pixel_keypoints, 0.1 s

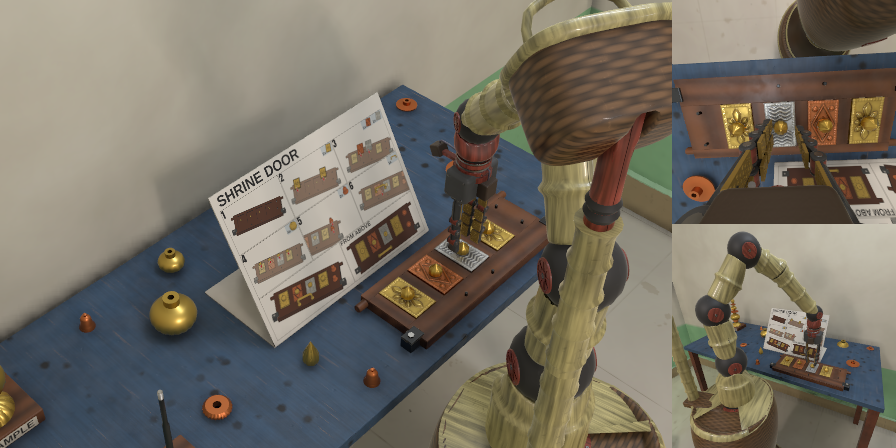R 238 22 1941, -1 72 70, -70 49 -52, 36. Base. Camera 1422, 1 -73 -69

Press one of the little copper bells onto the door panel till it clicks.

R626458471625506478607533478 B500500500
